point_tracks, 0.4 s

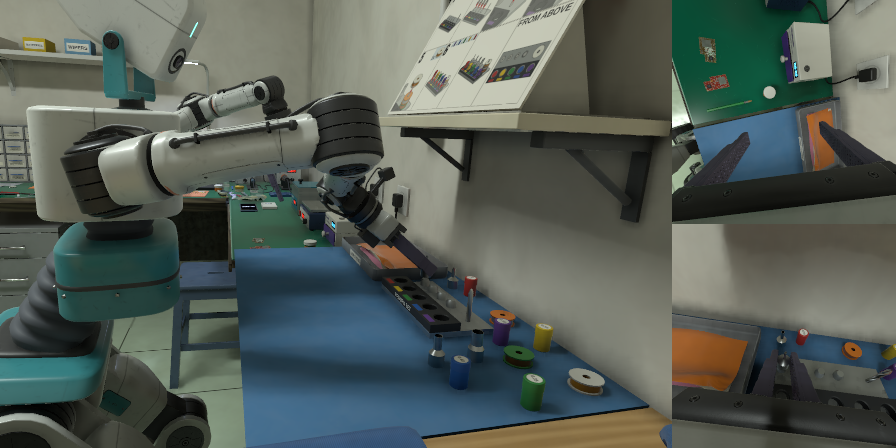R 187 88 911, 72 62 32, 23 22 -95, 22. L -82 -98 1160, 33 90 29, 92 -37 13, 128. Base. Camera 326, 4 -98 -21
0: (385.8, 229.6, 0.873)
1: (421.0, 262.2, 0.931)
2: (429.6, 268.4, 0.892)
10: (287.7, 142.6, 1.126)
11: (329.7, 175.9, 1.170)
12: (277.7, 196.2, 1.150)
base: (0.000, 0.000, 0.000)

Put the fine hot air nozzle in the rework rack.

0: (385.4, 236.1, 0.876)
1: (421.0, 268.7, 0.931)
2: (428.4, 274.3, 0.897)
10: (287.8, 142.6, 1.126)
11: (329.8, 175.9, 1.170)
12: (277.7, 196.2, 1.150)
